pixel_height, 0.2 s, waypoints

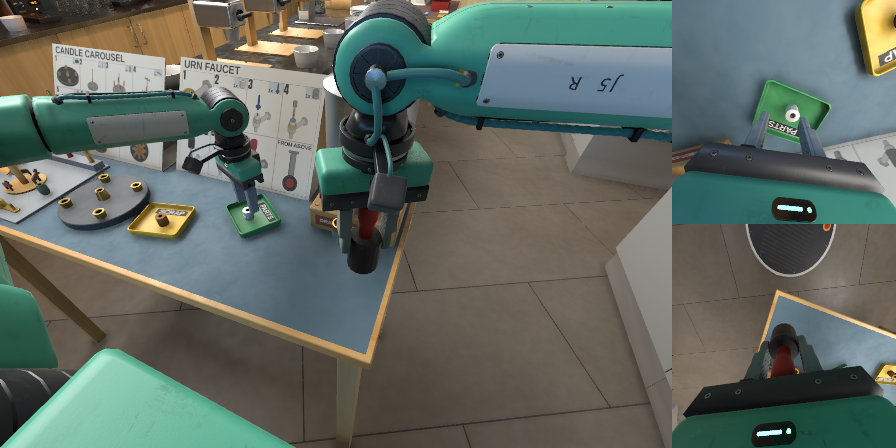R 36 281 269, -1 100 1, -99 -1 -17, 40. L -200 443 541, 0 100 0, -68 0 73, 43. Camera 507, 0 69 73, 100 0 0

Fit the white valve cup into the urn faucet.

R364238227500500500492 L246201061
